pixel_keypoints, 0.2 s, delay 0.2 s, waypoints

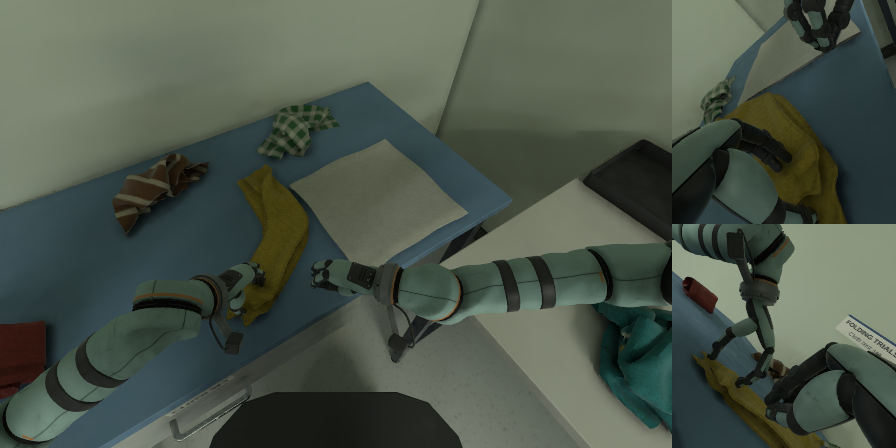R -31 103 537, -58 27 77, -74 -58 -35, 0, tips 12 35 104, 19 42 105, 3 41 105. L -158 133 569, 1 56 83, -35 78 -52, 45, tips 12 -10 104, 18 -68 106, 3 -68 105. Base. Head 0 48. Camera 1365, 0 -57 -82

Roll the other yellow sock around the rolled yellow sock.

R525570497486590498477582498t501503499i500498499m500500499 L398568517407635512425583516t500500500i500500501m500500500 B500500500
